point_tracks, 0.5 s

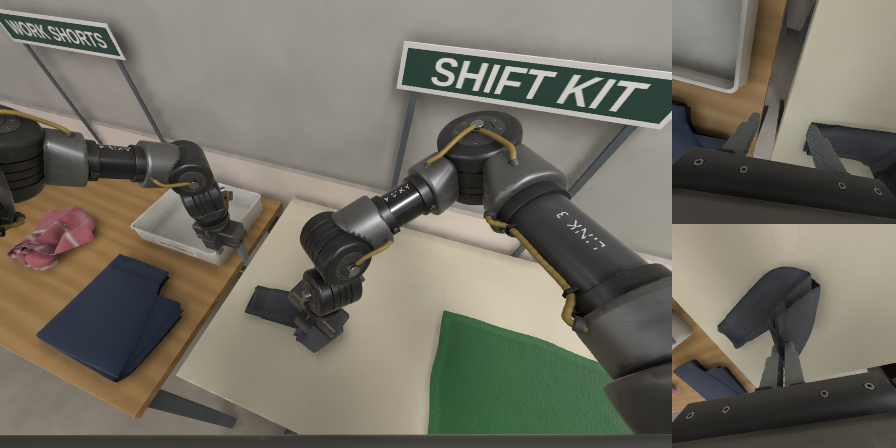R -58 209 594, -25 54 80, 75 63 -19, 5. L -278 78 734, 0 64 77, 95 23 -20, 65. Base. Head 0 50. Camera 1550, 0 -64 -77
0: (319.3, 302.6, 0.498)
1: (303.8, 315.8, 0.597)
2: (312.2, 323.8, 0.592)
10: (215.9, 223.2, 0.643)
11: (245.0, 256.3, 0.726)
12: (216.9, 248.1, 0.743)
base: (0.000, 0.000, 0.000)
head: (-0.001, 0.872)

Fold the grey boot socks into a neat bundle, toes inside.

0: (297.0, 282.5, 0.587)
1: (284.3, 298.2, 0.682)
2: (292.9, 301.9, 0.683)
10: (215.8, 223.3, 0.643)
11: (244.9, 256.3, 0.726)
12: (216.8, 248.2, 0.743)
